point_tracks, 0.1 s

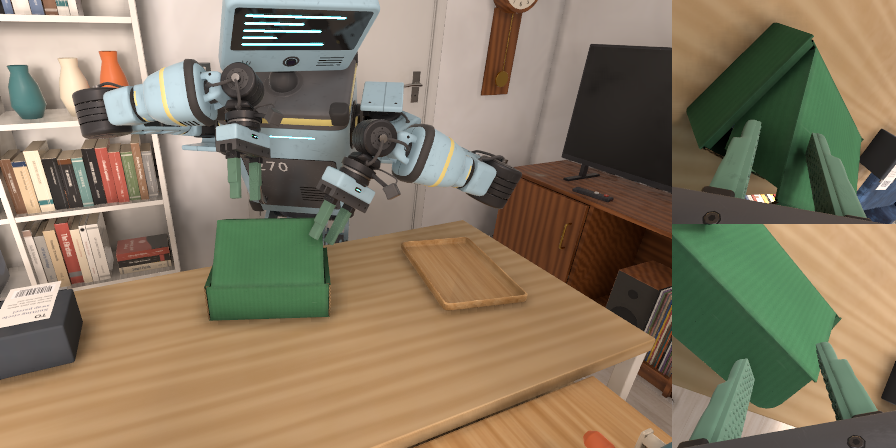R -174 -59 799, 3 100 -2, -41 -1 -91, 50. L -24 21 800, -46 88 6, -59 -25 -77, 37. Base. Camera 494, 2 -90 -43
0: (243.2, 130.2, 0.802)
1: (255.4, 193.5, 0.831)
2: (233.0, 190.8, 0.767)
10: (351.6, 178.5, 0.793)
11: (313.4, 230.5, 0.779)
12: (331.6, 237.4, 0.822)
base: (0.000, 0.000, 0.000)

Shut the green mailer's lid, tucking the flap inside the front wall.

0: (255.1, 132.9, 0.822)
1: (259.1, 195.7, 0.846)
2: (249.9, 189.8, 0.777)
10: (351.6, 178.7, 0.793)
11: (313.5, 230.7, 0.779)
12: (331.6, 237.5, 0.822)
